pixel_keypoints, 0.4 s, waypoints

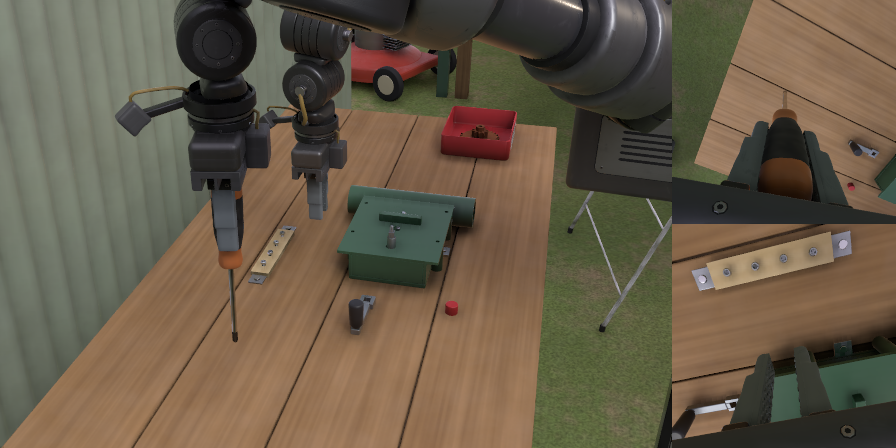R -28 -26 1310, 2 87 49, 25 -48 84, 20. L -109 6 863, 1 87 49, 3 -49 87, 29. Base. Camera 721, -1 -87 -49

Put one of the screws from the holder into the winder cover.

R427410498427522498435504498 L386346500396499486393514514 B500500500
